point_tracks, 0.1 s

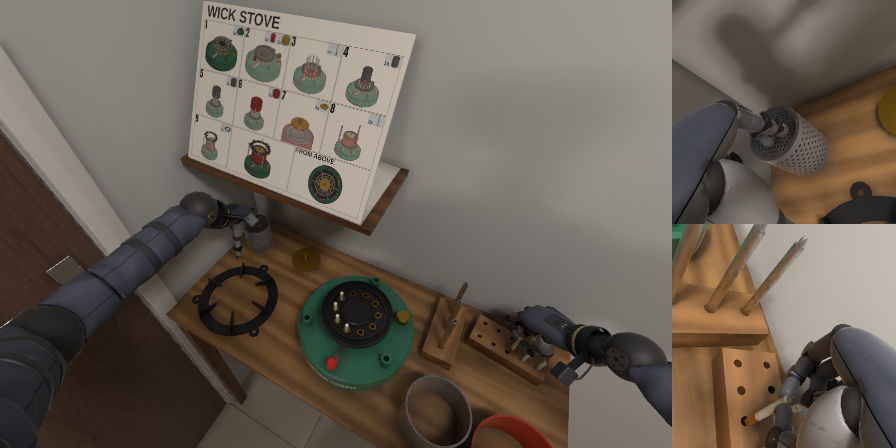R 395 252 698, -3 62 78, -35 -74 57, 0, tips 17 36 106, 19 55 108, 7 44 70, -10 40 62, -21 39 56. L -237 35 851, 0 69 72, -22 70 -68, 94, tips 15 8 124, 24 -102 126, 6 -102 126, -10 -40 66, -22 -39 60. Base. Camera 770, 0 -69 -72
0: (547.4, 317.0, 0.604)
1: (520.2, 343.2, 0.692)
2: (513.9, 334.5, 0.704)
3: (0.017, 0.036, 0.106)
4: (0.019, 0.055, 0.108)
5: (0.007, 0.044, 0.070)
6: (-0.010, 0.040, 0.062)
7: (-0.021, 0.039, 0.056)
10: (235.4, 202.8, 0.765)
11: (236.5, 252.8, 0.813)
12: (254.0, 221.2, 0.890)
13: (0.015, 0.008, 0.124)
14: (0.024, -0.102, 0.126)
15: (0.006, -0.102, 0.126)
16: (-0.010, -0.040, 0.066)
17: (-0.022, -0.039, 0.060)
base: (0.000, 0.000, 0.000)

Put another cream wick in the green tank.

0: (550.7, 308.5, 0.573)
1: (521.8, 337.3, 0.660)
2: (514.7, 328.2, 0.672)
3: (0.017, 0.038, 0.105)
4: (0.019, 0.052, 0.106)
5: (0.006, 0.044, 0.069)
6: (-0.010, 0.041, 0.061)
7: (-0.021, 0.040, 0.055)
10: (235.3, 202.8, 0.764)
11: (236.5, 252.8, 0.812)
12: (253.9, 221.2, 0.890)
13: (0.015, 0.008, 0.125)
14: (0.024, -0.101, 0.126)
15: (0.006, -0.102, 0.125)
16: (-0.011, -0.040, 0.066)
17: (-0.021, -0.039, 0.060)
